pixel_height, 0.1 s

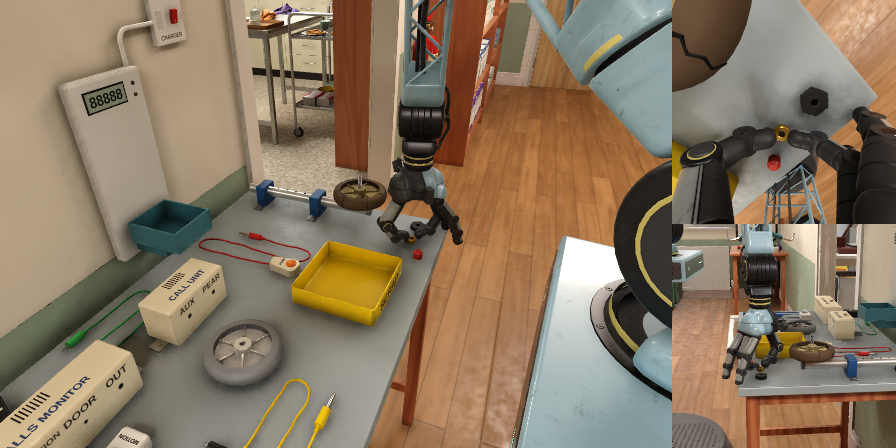R 162 549 814, 2 100 0, 96 -2 28, 13, tips 0 -22 158, 30 98 175, 0 14 160, -30 95 176. Camera 563, -1 53 85, 100 2 0

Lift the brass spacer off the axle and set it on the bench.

R412238009499500501487t500505497i500497501m500492496r500500500
